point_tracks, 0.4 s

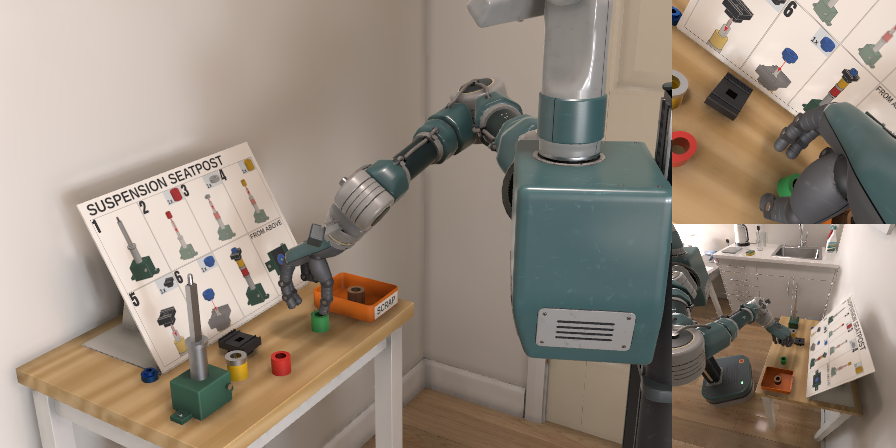R -45 131 1420, 4 93 36, -82 -18 54, 44, tips 15 18 125, 23 76 126, 6 77 126, -10 40 66, -22 39 60. Base. Camera 1469, -3 -93 -36
0: (304.2, 235.2, 1.376)
1: (323.3, 306.5, 1.402)
2: (292.5, 297.8, 1.437)
3: (0.015, 0.018, 0.125)
4: (0.023, 0.076, 0.126)
5: (0.006, 0.077, 0.126)
6: (-0.010, 0.040, 0.066)
7: (-0.022, 0.039, 0.060)
base: (0.000, 0.000, 0.000)

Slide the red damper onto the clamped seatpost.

0: (276.7, 254.1, 1.309)
1: (297.3, 328.7, 1.335)
2: (265.5, 318.9, 1.369)
7: (-0.021, 0.039, 0.060)
